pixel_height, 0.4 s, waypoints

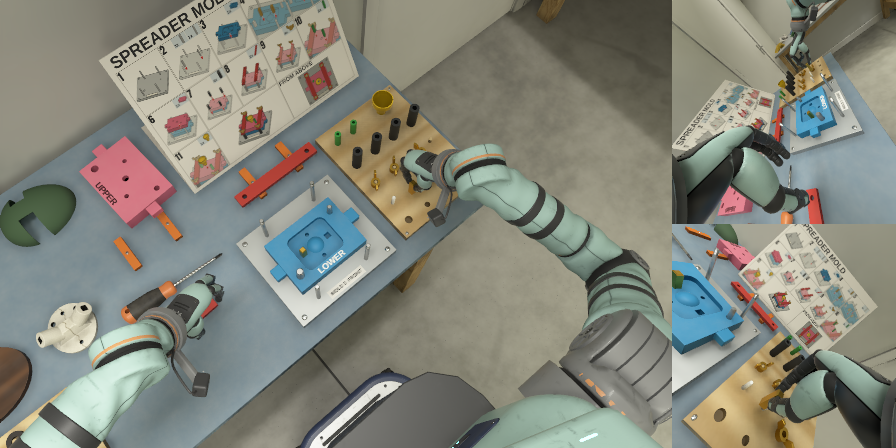R 136 887 400, 2 100 -1, -64 2 76, 0, tips 13 31 104, 13 49 105, 5 37 54. L -196 814 153, 0 100 0, -32 0 -95, 42, tips 13 -12 105, 18 -67 106, 3 -67 105. Base. Camera 959, 0 94 34, 100 0 0

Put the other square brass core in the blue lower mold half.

R365205074500500500500t500507498i501493498m500500499 L207313145500500500501t500500500i500499499 B500500500
